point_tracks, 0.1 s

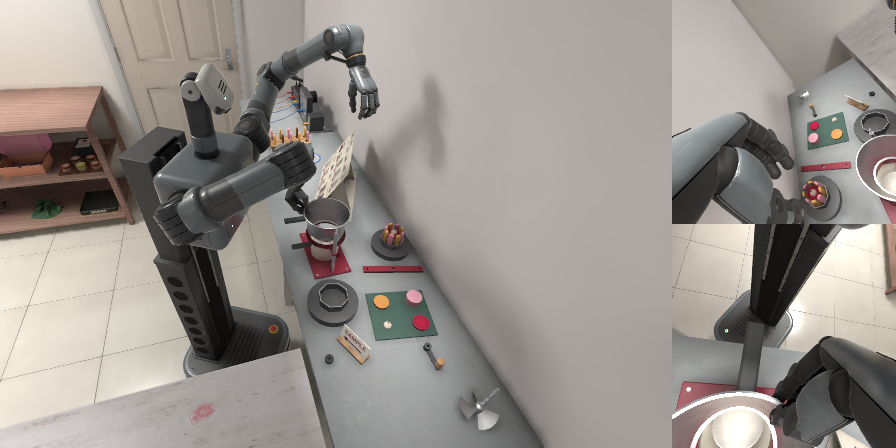R -114 -50 1236, 48 75 47, -86 28 43, 0, tips 17 38 123, 24 52 124, 6 53 124, -13 47 121. L 74 -374 1107, -8 73 68, -57 -60 57, 32, tips 17 -22 124, 26 -71 125, 6 -71 125, -15 -71 121. Base. Camera 1023, 8 -73 -68
0: (286.7, 183.7, 1.180)
1: (306.4, 208.8, 1.232)
2: (302.0, 210.4, 1.240)
3: (0.017, 0.038, 0.123)
4: (0.024, 0.052, 0.124)
5: (0.006, 0.053, 0.124)
6: (-0.013, 0.047, 0.121)
10: (362.1, 73.2, 1.025)
11: (352.6, 107.4, 1.122)
12: (362.1, 113.8, 1.092)
13: (0.017, -0.022, 0.124)
14: (0.026, -0.071, 0.125)
15: (0.006, -0.071, 0.125)
16: (-0.015, -0.071, 0.121)
base: (0.000, 0.000, 0.000)

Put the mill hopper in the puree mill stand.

0: (286.1, 184.1, 1.181)
1: (306.5, 208.9, 1.231)
2: (302.2, 210.6, 1.240)
3: (0.023, 0.075, 0.102)
4: (0.022, 0.030, 0.113)
5: (0.006, 0.043, 0.119)
6: (-0.013, 0.046, 0.120)
10: (361.9, 73.2, 1.024)
11: (352.4, 107.3, 1.121)
12: (362.0, 113.8, 1.091)
13: (0.016, -0.022, 0.124)
